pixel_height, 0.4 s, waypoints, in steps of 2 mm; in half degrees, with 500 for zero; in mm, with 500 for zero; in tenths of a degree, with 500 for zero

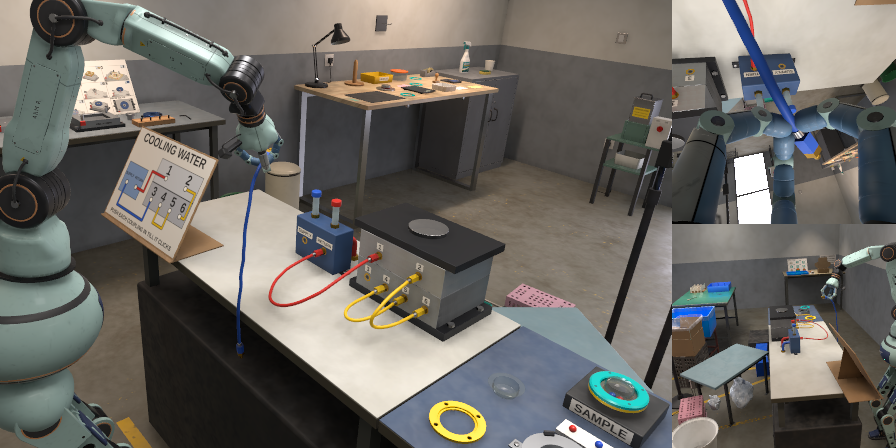R -138 417 1255, 14 86 49, -32 -43 85, 3, tips 0 -1 132, 14 10 132, -8 5 131. Base. Camera 1612, 3 40 91, 100 -7 0

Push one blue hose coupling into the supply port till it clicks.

R267204532484494504512t500518483i474483476m521488478 B500500500
